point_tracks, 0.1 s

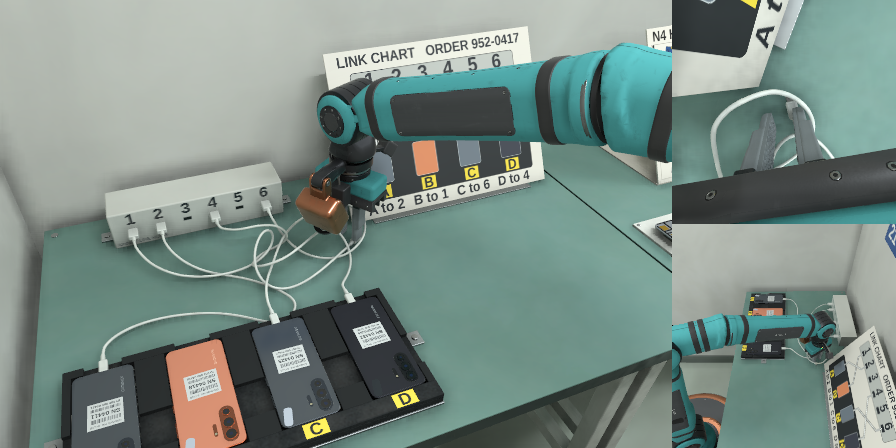R 23 10 944, 0 79 62, 83 34 -44, 20. Camera 1433, 0 -79 -62
0: (349.9, 170.1, 0.870)
1: (338.8, 224.8, 0.952)
2: (358.1, 232.8, 0.935)

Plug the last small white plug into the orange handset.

0: (355.1, 172.2, 0.866)
1: (343.6, 227.0, 0.948)
2: (363.1, 235.1, 0.931)
